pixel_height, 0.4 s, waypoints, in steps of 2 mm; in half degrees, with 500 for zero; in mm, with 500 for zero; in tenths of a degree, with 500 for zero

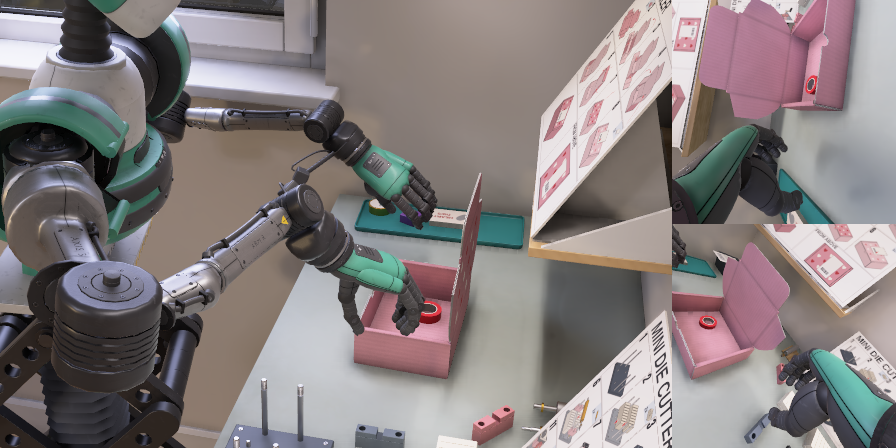R 70 730 1060, 9 100 2, 97 -9 24, 40, tips 14 19 124, 21 74 125, 4 75 125, -13 75 122, -27 77 109. L 137 807 1507, 45 83 32, -64 6 76, 58, tips 15 -10 124, 21 -84 125, 4 -83 125, -12 -84 121, -28 -86 109. Base. Camera 1704, 1 48 88, 100 -2 0

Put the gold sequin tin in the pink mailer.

R378320487500500500501t500500500i500500500l500500500 L391192439495440509501t500500500i500500500m500500500r500500500l500500500 B500500500
